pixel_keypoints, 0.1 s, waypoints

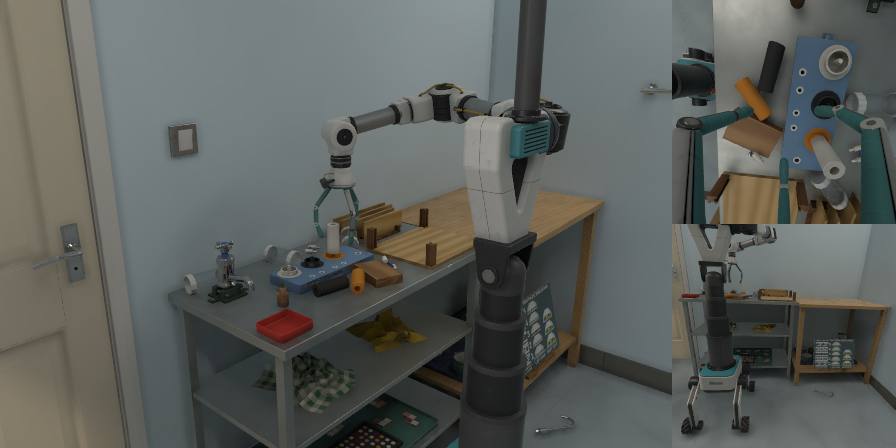R 17 30 1719, 2 95 30, -42 -27 87, 104, tips 0 -58 199, 51 29 199, -51 29 199. Base. Camera 1506, -1 -95 -30

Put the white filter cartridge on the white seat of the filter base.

R501446518511514515493495519t500500500i500500500m499500500
